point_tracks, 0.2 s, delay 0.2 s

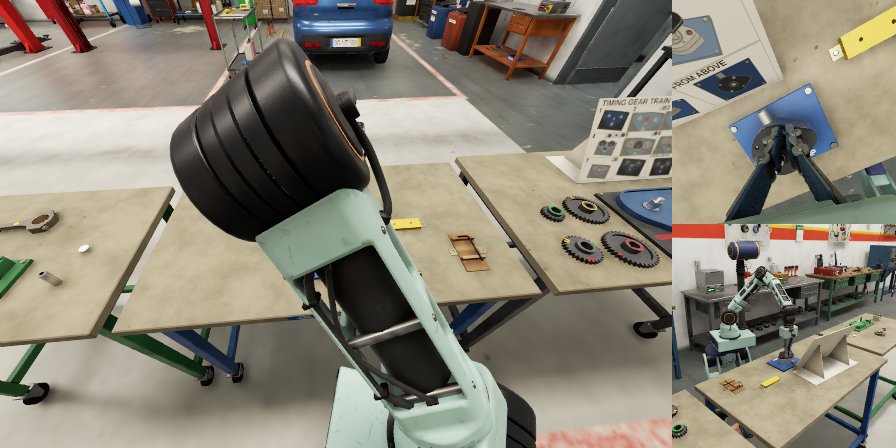R 14 19 683, -2 68 73, 99 11 -8, 8. Base. Head 12 48. Camera 601, 0 -67 -74
0: (341.5, 197.7, 0.594)
1: (335.0, 229.1, 0.684)
2: (344.7, 230.2, 0.682)
base: (0.000, 0.000, 0.000)
head: (0.208, 0.837)

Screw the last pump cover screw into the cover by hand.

0: (341.5, 197.8, 0.595)
1: (332.5, 228.9, 0.684)
2: (347.4, 230.5, 0.681)
head: (0.206, 0.836)
